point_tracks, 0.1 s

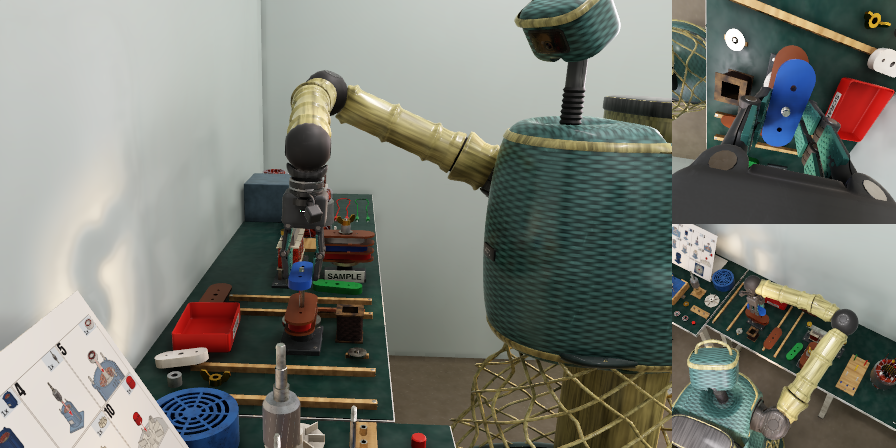R -65 82 1108, -6 96 28, -100 -7 2, 42. Base. Camera 534, 2 -96 -27
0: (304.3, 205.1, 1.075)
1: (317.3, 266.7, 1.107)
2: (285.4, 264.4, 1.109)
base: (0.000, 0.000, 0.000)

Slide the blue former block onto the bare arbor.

0: (304.8, 207.8, 1.076)
1: (314.3, 268.9, 1.109)
2: (289.3, 267.1, 1.110)
